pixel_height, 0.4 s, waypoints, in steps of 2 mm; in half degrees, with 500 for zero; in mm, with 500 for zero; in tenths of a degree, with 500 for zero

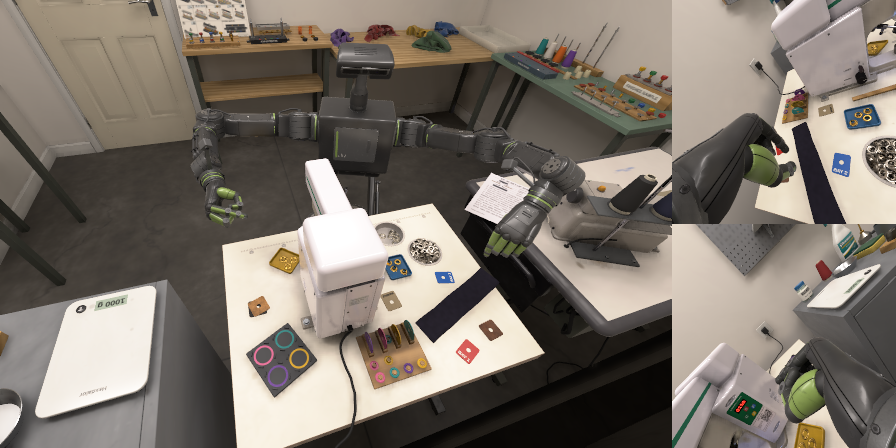R -211 555 535, 90 17 -39, -40 0 -92, 0, tips 21 44 80, 17 48 125, 6 44 74, -10 40 66, -22 39 60. L 407 575 462, -12 99 -5, 71 12 69, 6, tips 15 -32 125, 15 -62 125, 6 -44 74, -10 -40 66, -22 -39 59. Base. Camera 1515, 3 73 68, 100 -4 0

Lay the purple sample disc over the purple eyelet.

R243215480500500500500t500500500i500500500m500500501r500500500l500500500 L490249470500500500501t500500500i500500500m500500500r500500500l500500501 B556519375
